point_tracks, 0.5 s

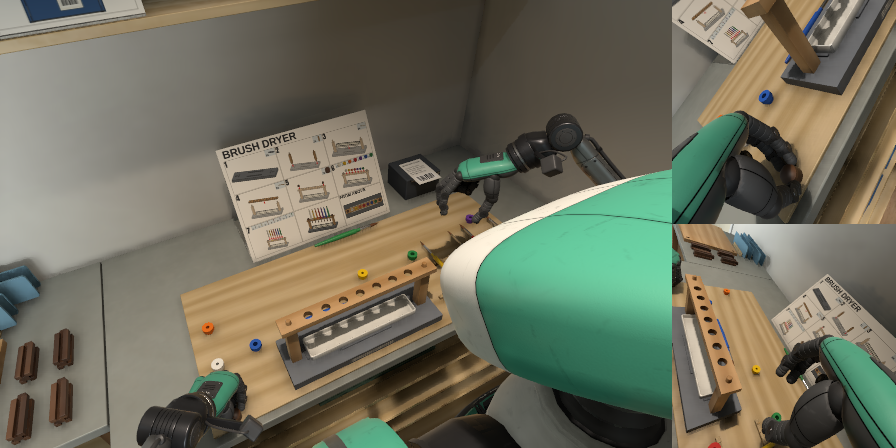R 246 -23 782, -17 80 57, -93 -32 17, 47, tips 15 16 124, 24 78 125, 6 78 125, -10 41 66, -21 39 59. L -186 347 731, 4 74 67, -9 67 -74, 16, tips 15 -29 124, 23 -60 125, 6 -61 125, -10 -40 65, -21 -40 59. Base. Camera 763, -5 -75 -66
0: (483.2, 156.5, 0.713)
1: (476.7, 216.5, 0.776)
2: (443.2, 205.9, 0.787)
3: (0.015, 0.016, 0.124)
4: (0.024, 0.078, 0.125)
5: (0.006, 0.078, 0.125)
6: (-0.010, 0.041, 0.066)
7: (-0.021, 0.039, 0.059)
10: (218.1, 380.3, 0.651)
11: (231.0, 421.6, 0.718)
12: (236.4, 401.6, 0.745)
13: (0.015, -0.029, 0.124)
14: (0.023, -0.060, 0.125)
15: (0.006, -0.061, 0.125)
16: (-0.010, -0.040, 0.065)
17: (-0.021, -0.040, 0.059)
base: (0.000, 0.000, 0.000)

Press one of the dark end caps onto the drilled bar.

3: (0.015, 0.015, 0.124)
4: (0.024, 0.077, 0.125)
5: (0.006, 0.077, 0.125)
7: (-0.022, 0.039, 0.058)
10: (214.7, 373.4, 0.638)
11: (230.2, 411.8, 0.710)
12: (233.3, 400.6, 0.725)
13: (0.016, -0.041, 0.121)
14: (0.023, -0.053, 0.123)
15: (0.006, -0.057, 0.123)
16: (-0.010, -0.040, 0.059)
17: (-0.021, -0.040, 0.054)
